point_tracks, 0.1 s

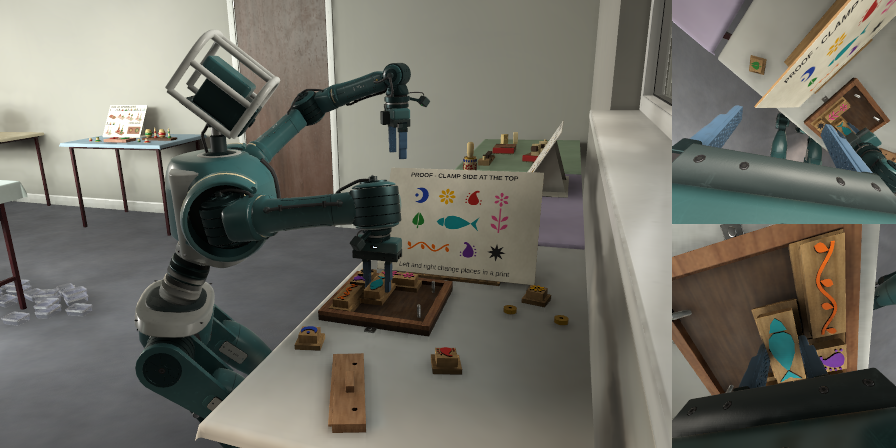R 102 150 1346, 4 96 28, -92 -7 38, 39. L 174 -205 1557, 4 96 29, 13 28 -95, 110. Base. Camera 580, -4 -96 -29
0: (376.0, 237.6, 1.313)
1: (388.7, 285.9, 1.335)
2: (365.6, 283.2, 1.357)
10: (396.1, 106.9, 1.522)
11: (402.2, 153.9, 1.495)
12: (391.4, 146.8, 1.618)
base: (0.000, 0.000, 0.000)

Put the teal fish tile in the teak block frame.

0: (375.3, 239.7, 1.317)
1: (385.9, 287.5, 1.341)
2: (366.9, 285.2, 1.360)
